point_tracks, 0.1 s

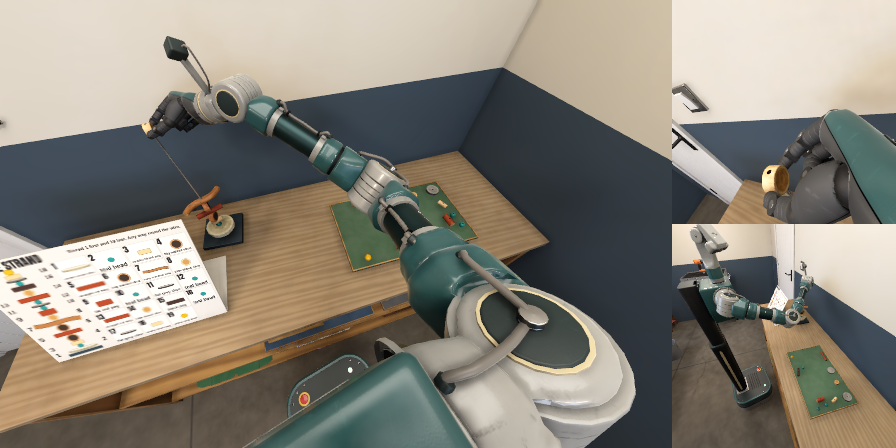R -396 -207 485, -81 58 9, -46 -72 52, 12, tips 15 29 124, 15 67 126, 6 44 67, -10 41 60, -22 40 55. Base. Head -28 55. Camera 686, 0 -57 -82
0: (193.7, 92.3, 0.474)
1: (152.6, 131.4, 0.477)
2: (152.0, 124.0, 0.493)
3: (0.015, 0.029, 0.124)
4: (0.015, 0.067, 0.126)
5: (0.006, 0.044, 0.067)
6: (-0.010, 0.041, 0.060)
7: (-0.022, 0.040, 0.055)
base: (0.000, 0.000, 0.000)
head: (-0.481, 0.955)

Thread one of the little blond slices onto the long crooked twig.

0: (194.9, 95.0, 0.479)
1: (154.0, 132.2, 0.485)
2: (153.6, 127.5, 0.495)
3: (0.015, 0.034, 0.123)
4: (0.016, 0.061, 0.125)
6: (-0.011, 0.041, 0.060)
7: (-0.021, 0.040, 0.054)
head: (-0.480, 0.955)
